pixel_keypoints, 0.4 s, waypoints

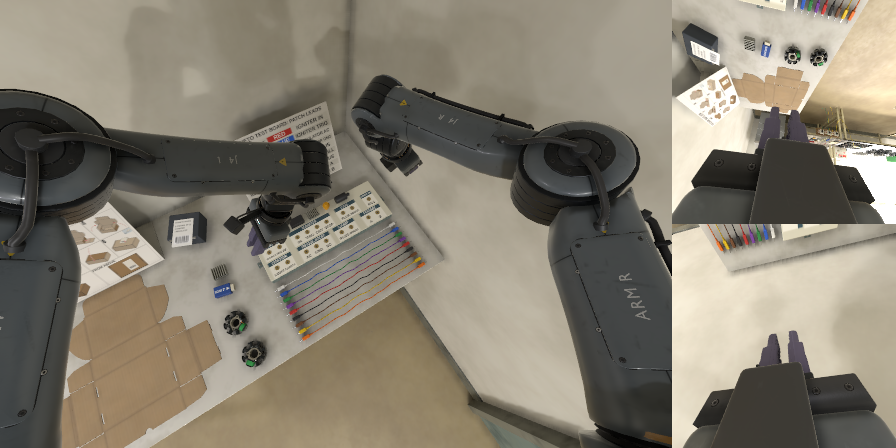R 195 -157 720, 46 9 88, -51 -79 34, 16. L -186 51 630, -46 58 67, 50 79 -35, 15. Base. Head -3 66. Camera 1062, 0 -40 -92

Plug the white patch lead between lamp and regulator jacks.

R552427643567448624560435622 L444513658 E499500
